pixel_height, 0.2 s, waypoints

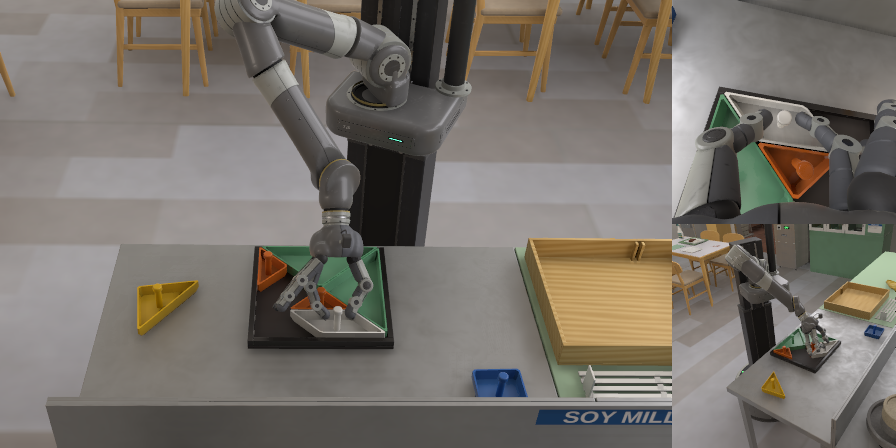R 45 1231 1265, 4 73 -68, -99 -7 -14, 31, tips 0 -28 176, 30 120 161, 0 26 179, -30 120 161. Base. Camera 1301, 2 62 78, 100 -3 0

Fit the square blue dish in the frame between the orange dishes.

R338300092501500501511t500494500i500503497m500506500r500503497 B500500500
